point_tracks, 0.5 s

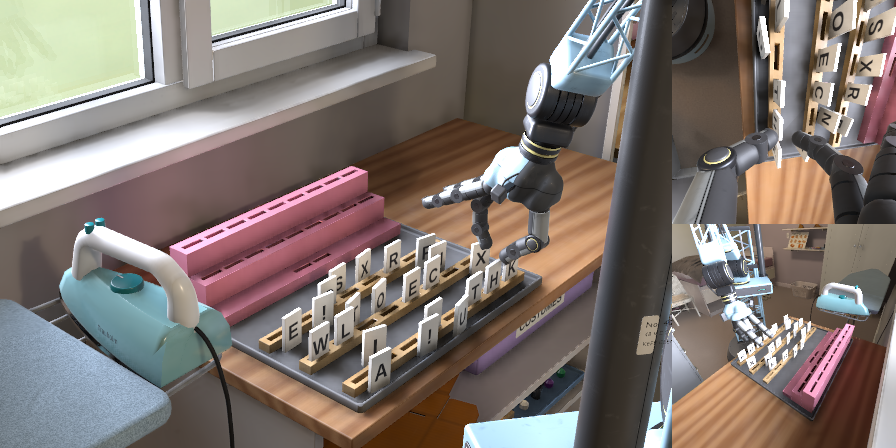R 259 33 1577, -23 78 58, -73 -53 44, 18, tips 0 -20 176, 30 127 155, 0 21 178, -30 127 155. Camera 823, 2 -90 -44
0: (523.3, 182.7, 1.507)
1: (507.2, 249.9, 1.568)
2: (488.3, 237.1, 1.585)
3: (0.000, -0.020, 0.176)
4: (0.030, 0.127, 0.155)
5: (0.000, 0.021, 0.178)
6: (-0.030, 0.127, 0.155)

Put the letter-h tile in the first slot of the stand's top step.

0: (521.2, 202.6, 1.522)
1: (505.4, 268.5, 1.583)
2: (486.5, 255.4, 1.600)
4: (0.030, 0.127, 0.154)
5: (0.000, 0.021, 0.179)
6: (-0.030, 0.127, 0.154)
